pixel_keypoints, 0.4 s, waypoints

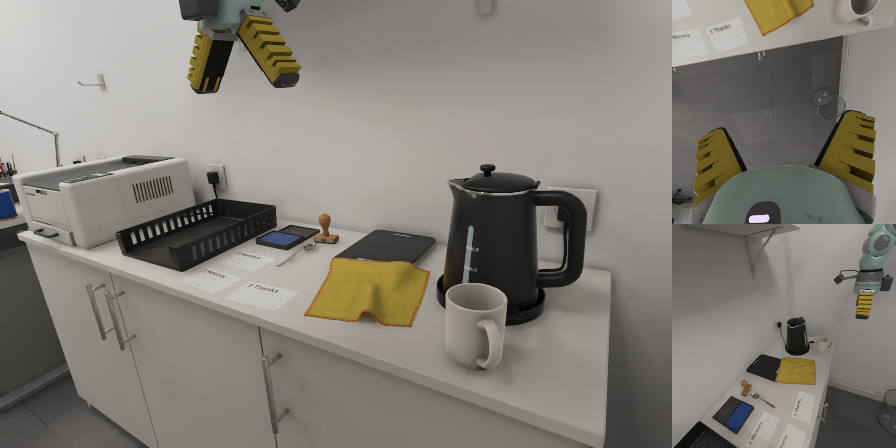R -106 -153 458, 7 94 32, 83 13 -54, 87. Camera 380, -7 -94 -32

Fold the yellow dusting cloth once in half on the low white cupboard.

R395128524393295501435289555
